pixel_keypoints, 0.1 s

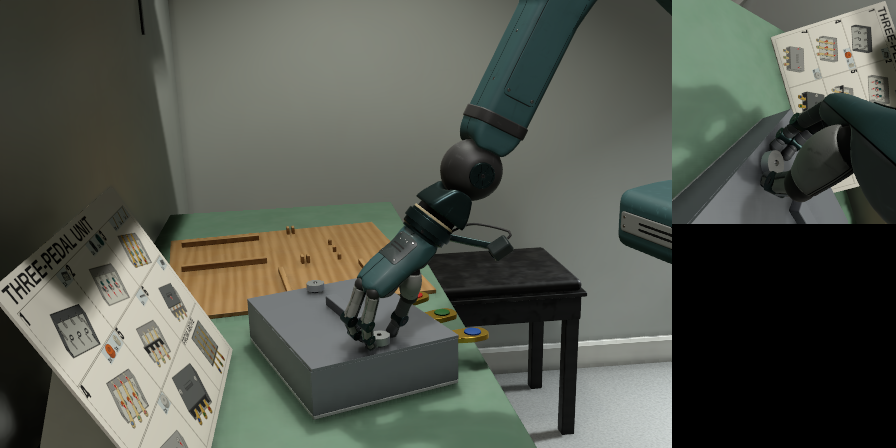R 55 139 960, -12 86 49, -84 17 -51, 24, tips 15 26 124, 24 64 126, 6 65 125. Base. Camera 1261, -4 -96 -27

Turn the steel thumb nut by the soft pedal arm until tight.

R556544501554656500530667502t500499500i500497499m500497500
